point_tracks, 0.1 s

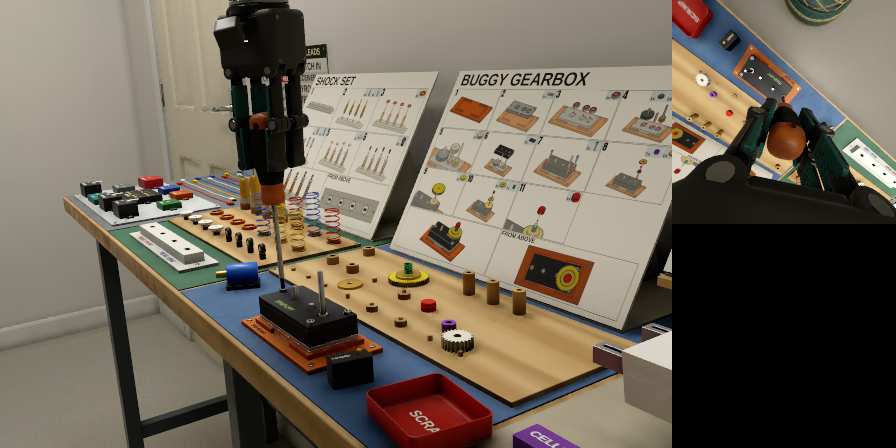R -72 -80 747, 6 97 24, -80 -10 59, 30. Camera 291, -6 -97 -24
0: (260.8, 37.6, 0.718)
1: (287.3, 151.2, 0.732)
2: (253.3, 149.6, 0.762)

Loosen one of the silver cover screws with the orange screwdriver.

0: (260.5, 39.9, 0.719)
1: (288.1, 151.8, 0.743)
2: (252.2, 153.1, 0.751)
